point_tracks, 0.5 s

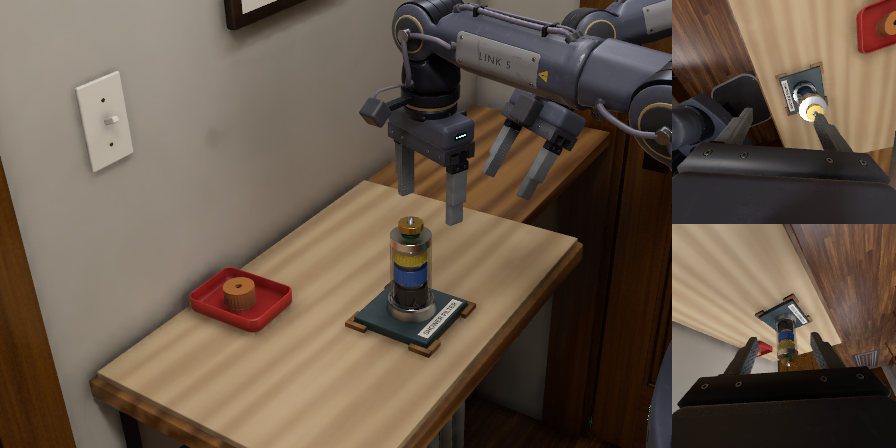R 243 -64 1242, -45 87 22, 44 43 -79, 72. L 117 -31 1107, 5 86 50, -55 -40 74, 85. Camera 1627, -5 -87 -50
0: (550.6, 101.2, 1.216)
1: (488.6, 165.2, 1.278)
2: (527.6, 190.5, 1.205)
10: (429.2, 109.6, 1.046)
11: (403.1, 182.9, 1.146)
12: (455.8, 214.7, 1.068)

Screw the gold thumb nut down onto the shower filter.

0: (550.2, 101.3, 1.216)
1: (488.3, 165.2, 1.279)
2: (527.2, 190.5, 1.206)
10: (434.1, 109.8, 1.032)
11: (407.5, 184.4, 1.131)
12: (461.1, 216.4, 1.053)
